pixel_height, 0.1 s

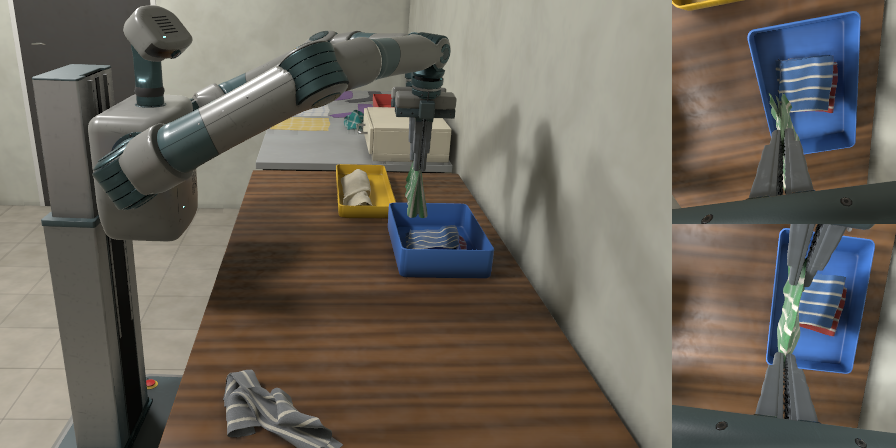R 203 415 1412, 0 100 8, 100 0 -1, 3. L 209 426 1527, 0 97 -23, 100 0 0, 4. Base. Camera 676, 1 37 93, 100 -2 0

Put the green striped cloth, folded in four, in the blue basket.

R418163262500500500498 L415154250500500500496 B504530501
